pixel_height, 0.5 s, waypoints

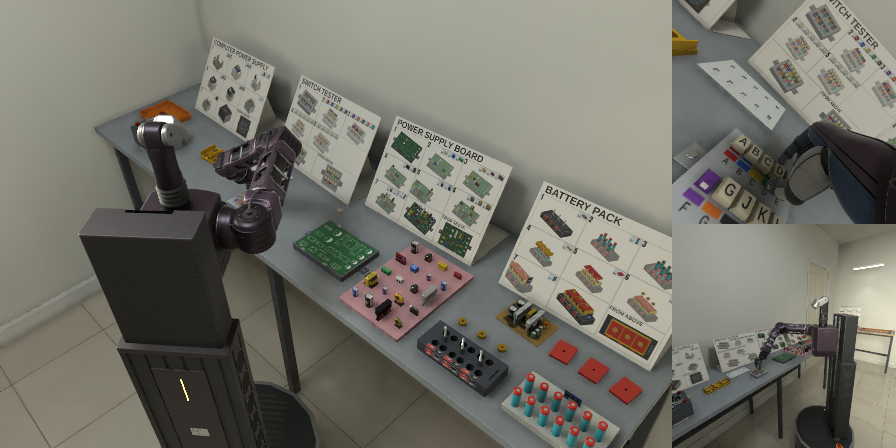R -322 1170 1589, 1 100 1, 74 -2 67, 11, tips 13 23 104, 13 56 105, 5 37 61, -8 34 54, -18 33 49. Base. Camera 1210, -4 64 77, 100 6 0

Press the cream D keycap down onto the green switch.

R257190056499500501502t500499500i500501500m500500501r500500500l501500501 B500500500
